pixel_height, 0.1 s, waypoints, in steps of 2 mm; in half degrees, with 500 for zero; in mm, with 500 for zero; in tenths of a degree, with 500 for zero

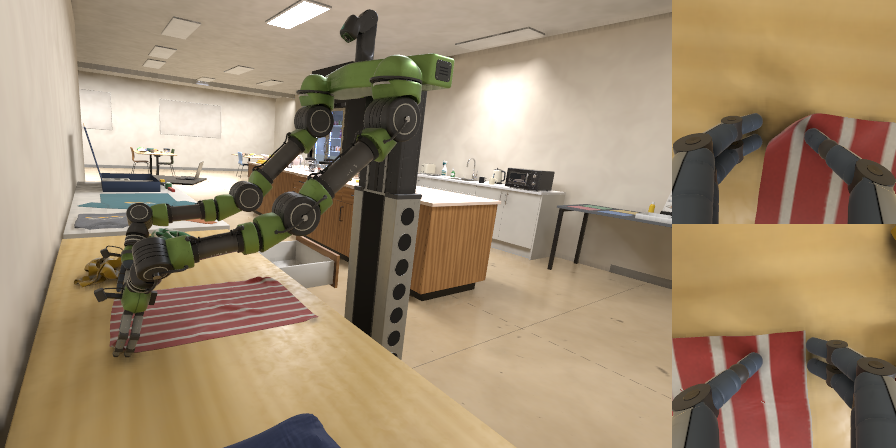R -623 490 1072, -24 97 -7, -49 -6 87, 43, tips 0 -30 145, 12 30 146, -12 30 146. L -464 489 783, -21 96 -20, -53 6 84, 42, tips 0 29 146, 12 -30 147, -12 -29 147. Base. Camera 1309, 2 21 98, 100 -7 0

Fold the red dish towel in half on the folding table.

R123292408501500500499t500500501i500498500m500498500 L121344409500500501498t500499501i500502500m500502500 B499500500
